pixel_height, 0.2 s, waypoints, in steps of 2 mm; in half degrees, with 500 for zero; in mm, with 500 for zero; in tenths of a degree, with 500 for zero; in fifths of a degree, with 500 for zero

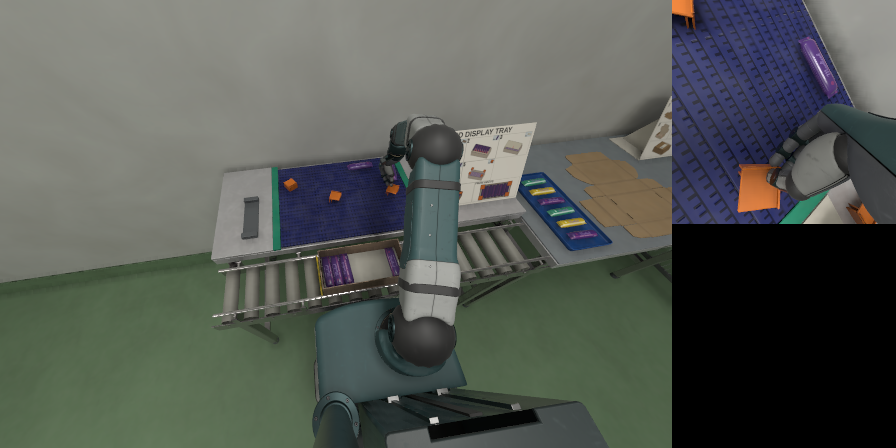R 228 689 675, 29 88 -38, -36 47 81, 0, tips 15 38 123, 21 54 124, 4 52 124. Base. Head -7 56. Camera 1610, 0 83 56, 100 0 0

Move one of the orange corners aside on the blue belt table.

R388185453501500500500t500506499i500497499m500499500 B500500500
